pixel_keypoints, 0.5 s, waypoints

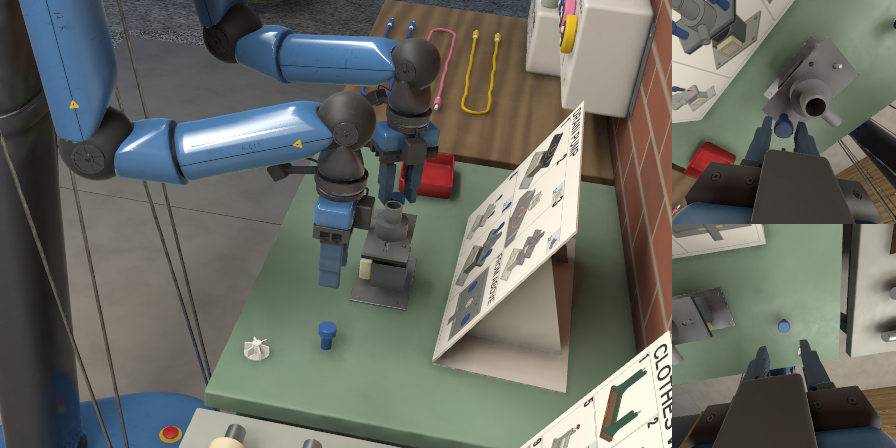R -4 60 1280, -7 84 54, -19 52 -84, 44. L 99 -48 1484, -8 84 53, -94 12 -33, 33. Base. Camera 1717, 8 -84 -53

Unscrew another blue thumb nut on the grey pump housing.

L569354499549444516572464483 B500500500
